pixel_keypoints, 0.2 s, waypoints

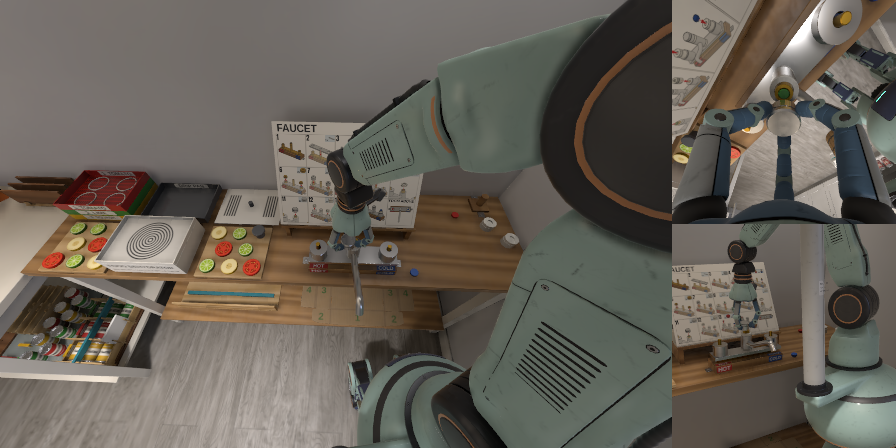R 34 42 611, 1 56 83, 15 82 -56, 33, tips 0 -24 146, 21 12 146, -23 13 146. Base. Camera 689, 0 -57 -82

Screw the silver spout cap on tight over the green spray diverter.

R516480501512512494515531509t500507498i490495496m512494495 B500500500
